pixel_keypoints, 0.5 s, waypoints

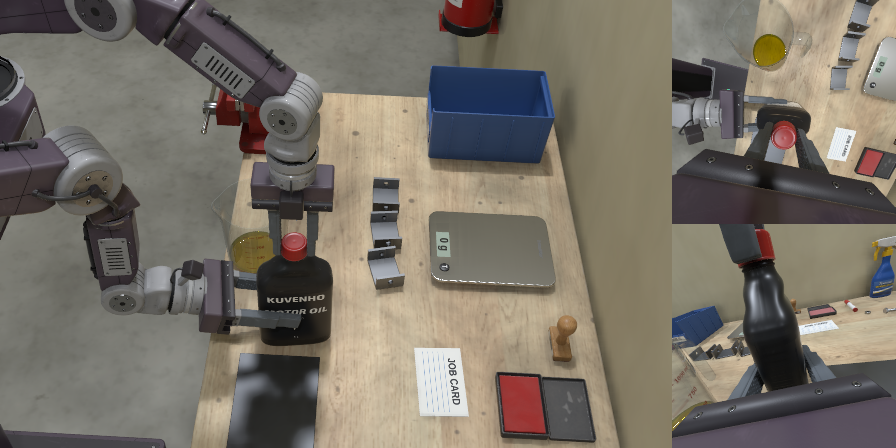R -73 127 1335, 95 12 30, 12 73 -67, 57. L -62 31 1234, -2 68 73, 100 4 0, 38. Camera 1145, 3 -68 -73

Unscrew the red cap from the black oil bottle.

R380606500452592498456642502 L457443500468517510446543489
